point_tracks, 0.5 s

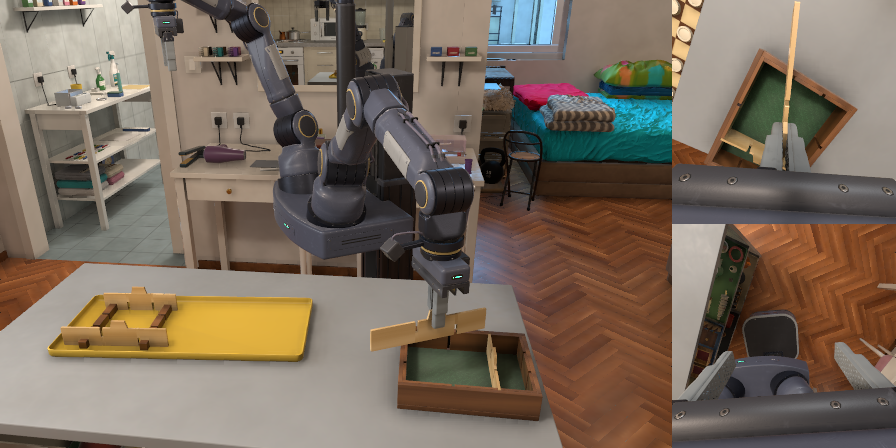R -446 -430 1489, 2 92 39, -36 -35 86, 110. L 167 156 919, 2 92 39, -29 -37 88, 3. Base. Camera 634, -2 -92 -38
0: (162.8, 15.1, 1.443)
1: (171.4, 65.5, 1.433)
2: (166.6, 60.4, 1.545)
10: (439.5, 252.2, 0.872)
11: (432.5, 313.8, 0.929)
12: (438.8, 321.0, 0.909)
base: (0.000, 0.000, 0.000)

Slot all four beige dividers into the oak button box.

0: (163.0, 15.0, 1.443)
1: (171.6, 65.4, 1.433)
2: (166.8, 60.3, 1.545)
10: (481.7, 269.1, 0.860)
11: (475.3, 331.1, 0.916)
12: (476.4, 338.1, 0.897)
